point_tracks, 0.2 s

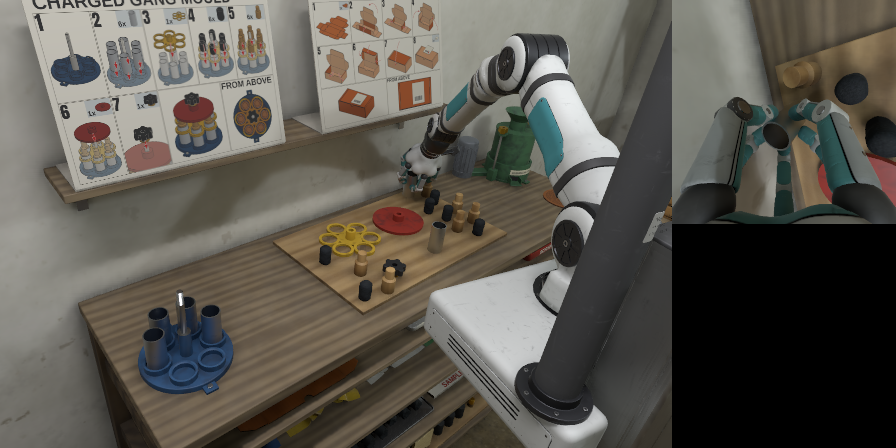R 229 -136 1507, -20 44 88, -54 70 -47, 34, tips 0 -25 146, 22 -8 146, 15 21 146, -14 19 147, -25 -7 146. Base. Camera 723, 7 -85 -52
0: (425.2, 155.5, 1.402)
1: (415.2, 171.9, 1.520)
2: (406.8, 183.6, 1.495)
3: (0.000, -0.025, 0.146)
4: (0.022, -0.008, 0.146)
5: (0.015, 0.021, 0.146)
6: (-0.014, 0.019, 0.147)
7: (-0.025, -0.007, 0.146)
base: (0.000, 0.000, 0.000)

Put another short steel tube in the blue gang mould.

0: (424.6, 146.1, 1.372)
1: (413.3, 165.1, 1.487)
2: (407.1, 173.7, 1.468)
3: (0.000, -0.016, 0.142)
4: (0.009, -0.003, 0.139)
5: (0.007, 0.010, 0.140)
6: (-0.006, 0.007, 0.140)
7: (-0.011, -0.003, 0.140)
